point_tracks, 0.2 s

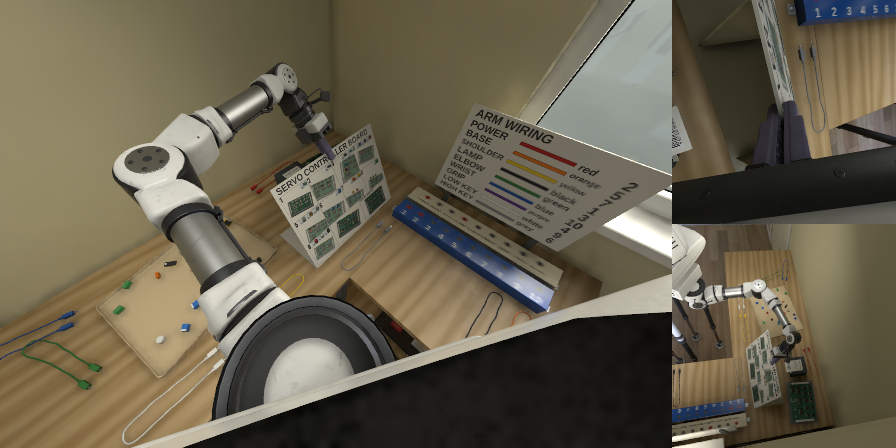R -19 -207 677, 52 60 61, 64 20 -74, 3. Base. Head -15 55. Camera 689, 0 -57 -82
0: (304.8, 119.5, 0.604)
1: (326.3, 154.7, 0.685)
2: (331.0, 154.5, 0.668)
base: (0.000, 0.000, 0.000)
head: (-0.262, 0.959)

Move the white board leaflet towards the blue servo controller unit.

0: (304.5, 115.6, 0.594)
1: (326.4, 151.7, 0.676)
2: (330.7, 151.5, 0.661)
